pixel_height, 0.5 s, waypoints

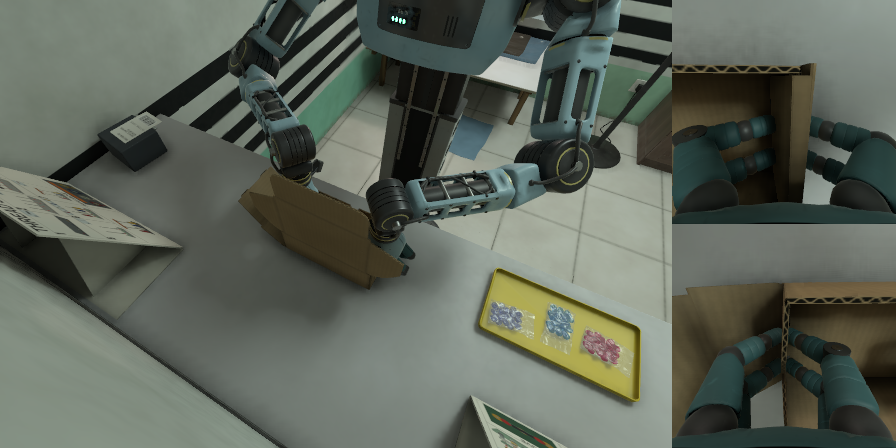R -87 627 445, -3 100 -5, 87 0 -50, 0, tips 19 -7 129, 19 6 130, -19 6 127, -19 -6 127. L 94 640 348, 5 100 9, 87 0 -50, 13, tips 19 17 107, 19 -13 105, -19 -14 105, -19 16 106. Base. Camera 653, -1 82 57, 100 1 0

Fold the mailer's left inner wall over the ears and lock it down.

R301220023500499500500t500523485i500465471m500474482r500525483 L380259008500500500487t500493496i500509495m500509495r500489493 B500500500
